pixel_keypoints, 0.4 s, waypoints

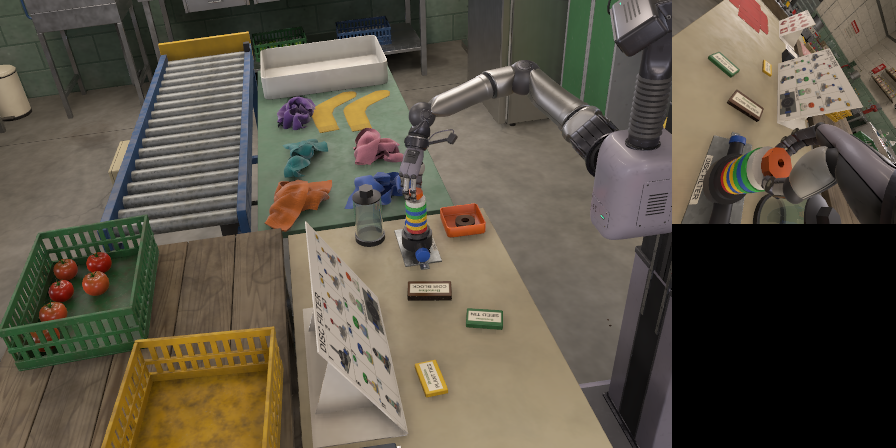R 210 -83 1716, 11 81 58, -47 56 -68, 33, tips 12 18 104, 20 63 105, 5 63 105, -8 34 49. Base. Camera 1093, -10 -82 -56

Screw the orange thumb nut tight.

R577393500584450490571454508t503510498i499493499m500495499r500501498 B500500500
